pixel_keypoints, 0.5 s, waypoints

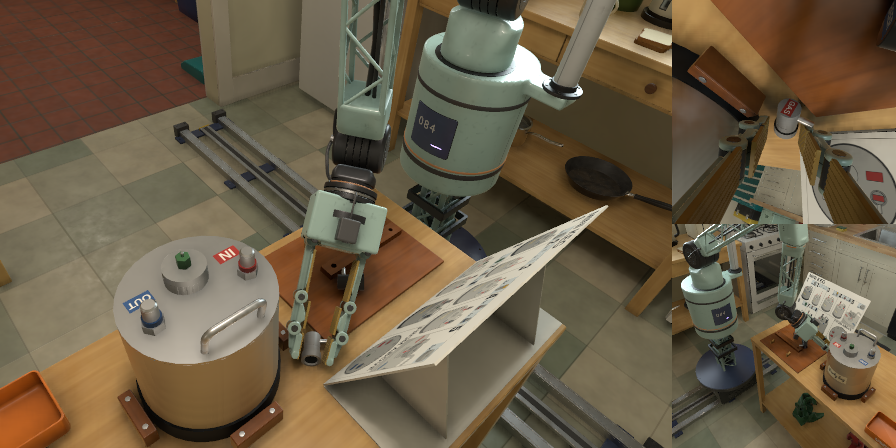R -35 194 789, -23 97 -10, 95 25 18, 42. Camera 720, 9 -72 -69

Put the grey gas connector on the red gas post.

R494570499471677504483681495
